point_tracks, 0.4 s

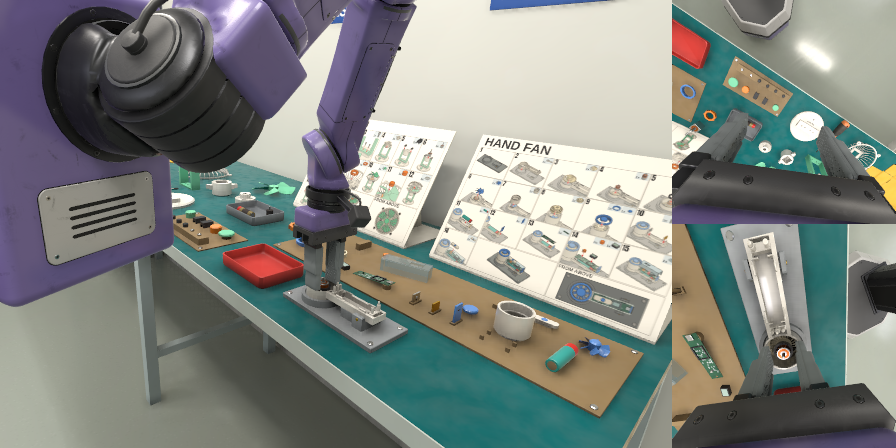R -21 88 696, -6 95 31, -73 16 -66, 33. L -406 -313 917, -6 95 31, -90 -19 38, 94. Base. Camera 342, 6 -95 -31
0: (326.3, 206.6, 0.659)
1: (333.8, 272.6, 0.713)
2: (309.8, 280.5, 0.679)
10: (144.0, 18.6, 0.880)
11: (129.4, 77.8, 0.939)
12: (167.9, 80.7, 0.895)
base: (0.000, 0.000, 0.000)

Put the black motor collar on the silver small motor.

0: (327.6, 196.0, 0.655)
1: (335.0, 263.3, 0.709)
2: (310.8, 270.7, 0.674)
10: (144.2, 18.6, 0.880)
11: (129.6, 77.8, 0.939)
12: (168.1, 80.7, 0.895)
